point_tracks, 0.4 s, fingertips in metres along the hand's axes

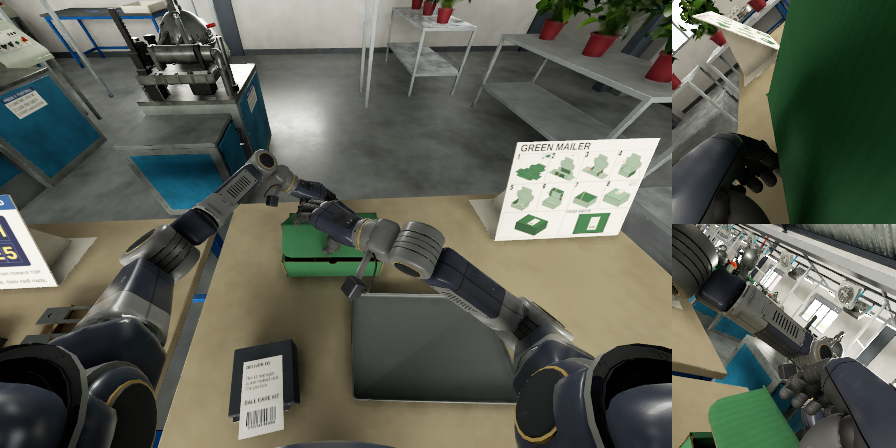R -51 25 500, -42 29 86, -67 -74 -8, 73, tips 15 3 124, 21 91 125, 4 91 126, -13 91 122, -27 92 108. L -50 -30 730, 17 62 76, -98 16 9, 67, tips 15 -6 124, 21 -88 125, 4 -88 125, -13 -89 122, -27 -88 110. Base. Head 0 50. Camera 1378, 0 -64 -77
0: (334.6, 217.3, 0.397)
1: (326.1, 249.3, 0.503)
2: (298.0, 218.7, 0.496)
3 thumb: (0.015, 0.003, 0.124)
4 index: (0.021, 0.091, 0.125)
5 middle: (0.004, 0.091, 0.126)
6 ring: (-0.013, 0.091, 0.122)
7 little: (-0.027, 0.092, 0.108)
10: (310.1, 186.2, 0.638)
11: (306.5, 215.9, 0.734)
12: (332.6, 211.6, 0.726)
13 thumb: (0.015, -0.006, 0.124)
14 index: (0.021, -0.088, 0.125)
15 middle: (0.004, -0.088, 0.125)
16 ring: (-0.013, -0.089, 0.122)
17 little: (-0.027, -0.088, 0.110)
base: (0.000, 0.000, 0.000)
head: (0.001, 0.872)

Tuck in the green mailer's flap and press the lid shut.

0: (334.4, 225.9, 0.425)
1: (326.6, 254.6, 0.532)
2: (299.9, 225.6, 0.525)
10: (310.2, 186.2, 0.638)
11: (306.5, 215.9, 0.734)
12: (332.7, 211.6, 0.726)
14 index: (0.021, -0.089, 0.125)
17 little: (-0.027, -0.091, 0.108)
